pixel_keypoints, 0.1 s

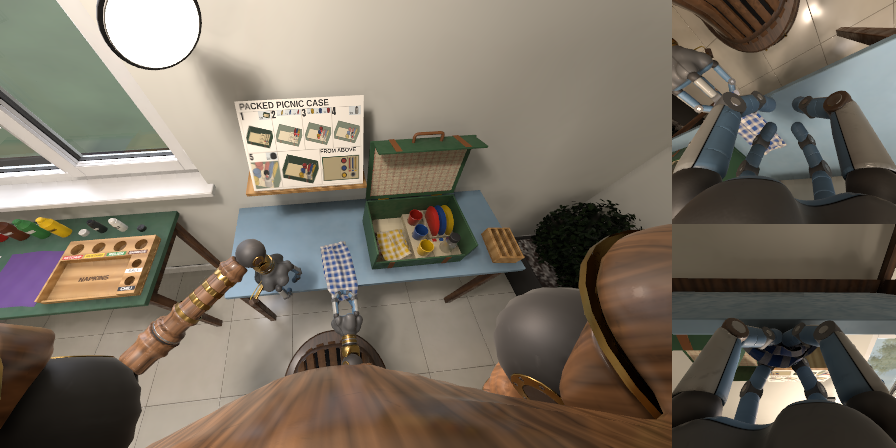R 31 305 998, -11 -78 62, -71 -37 -59, 8, tips 0 -16 172, 11 -2 170, -2 11 170, -9 -1 169. L -192 229 873, 17 52 84, -91 40 -6, 40, tips 0 30 179, 29 0 179, 0 -29 179, -29 0 179. Base. Camera 1006, 0 -54 -84

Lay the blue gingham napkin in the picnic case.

R510642498507601494505601502t500516490i476502483m502477483r521501485 L438571500442592500458580500t500500500i500500500m500500500r500500500 B500500500
